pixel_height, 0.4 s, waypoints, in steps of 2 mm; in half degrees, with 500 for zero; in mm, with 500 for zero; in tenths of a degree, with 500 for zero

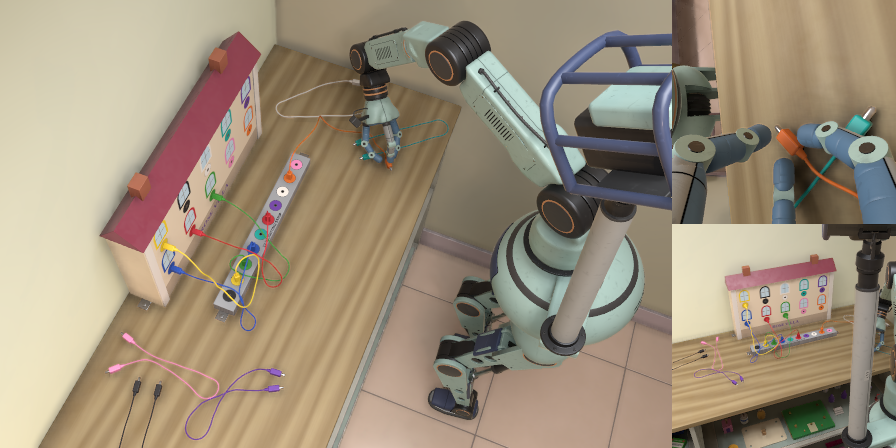R 198 1592 1101, 22 73 -64, -24 68 69, 25, tips 0 -20 146, 18 11 147, -18 10 146. Base. Camera 2420, 4 87 49, 100 -4 0

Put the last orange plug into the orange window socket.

R386157410500500500499t500501500i500500500m500500500
